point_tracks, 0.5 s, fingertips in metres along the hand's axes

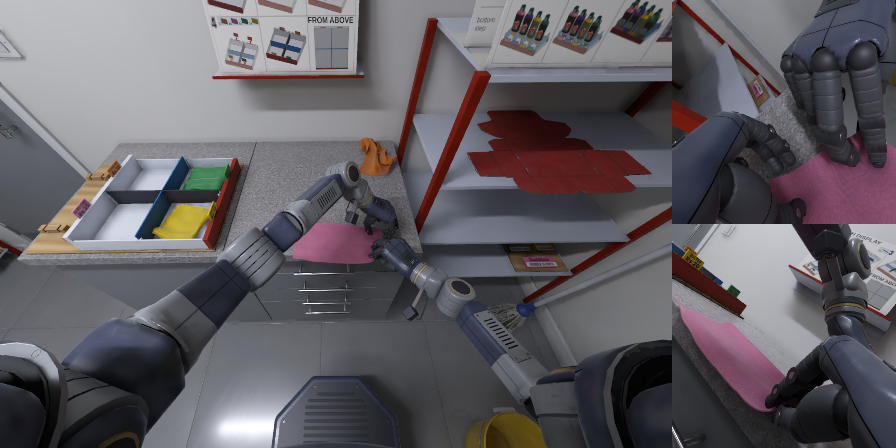R 110 89 716, -45 4 89, -49 -85 -21, 0, tips 12 40 125, 23 47 125, 4 52 126, -10 43 56, -22 42 51. L 131 27 763, 1 61 79, -100 -7 6, 32, tips 15 -23 124, 24 -70 125, 6 -70 125, -10 -40 66, -21 -39 59. Base. Head 0 52. Camera 635, 0 -61 -79
0: (401.8, 256.7, 0.609)
1: (374.7, 256.4, 0.718)
2: (371.5, 250.7, 0.714)
3 thumb: (0.012, 0.040, 0.125)
4 index: (0.023, 0.047, 0.125)
5 middle: (0.004, 0.052, 0.126)
6 ring: (-0.010, 0.043, 0.056)
7 little: (-0.022, 0.042, 0.051)
10: (383.0, 205.8, 0.668)
11: (368.9, 231.1, 0.765)
12: (385.8, 232.2, 0.762)
13 thumb: (0.015, -0.023, 0.124)
14 index: (0.024, -0.070, 0.125)
15 middle: (0.006, -0.070, 0.125)
16 ring: (-0.010, -0.040, 0.066)
17 little: (-0.021, -0.039, 0.059)
base: (0.000, 0.000, 0.000)
head: (0.000, 0.908)

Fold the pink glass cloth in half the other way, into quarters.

0: (401.7, 256.9, 0.609)
1: (374.6, 256.5, 0.718)
2: (371.4, 250.8, 0.714)
3 thumb: (0.017, 0.064, 0.115)
4 index: (0.021, 0.037, 0.120)
5 middle: (0.005, 0.039, 0.119)
6 ring: (-0.011, 0.043, 0.056)
7 little: (-0.021, 0.042, 0.051)
10: (382.9, 206.8, 0.671)
11: (369.7, 232.0, 0.767)
12: (384.8, 233.0, 0.764)
13 thumb: (0.015, -0.026, 0.124)
14 index: (0.024, -0.068, 0.125)
15 middle: (0.006, -0.068, 0.125)
